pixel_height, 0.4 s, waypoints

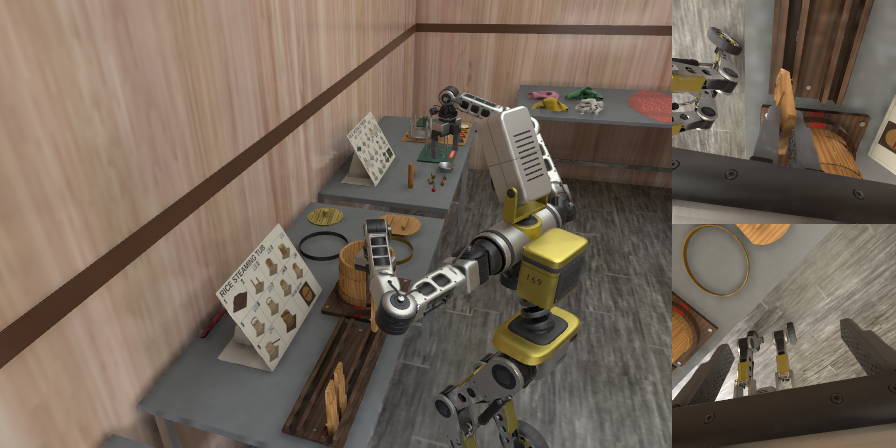R 380 715 1773, 0 100 0, 77 0 64, 110. L 79 922 1206, -1 100 -1, -89 0 45, 10. Base. Camera 1117, -2 50 87, 100 4 0

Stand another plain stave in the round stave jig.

R444150402500500500500 L389263194501511500490
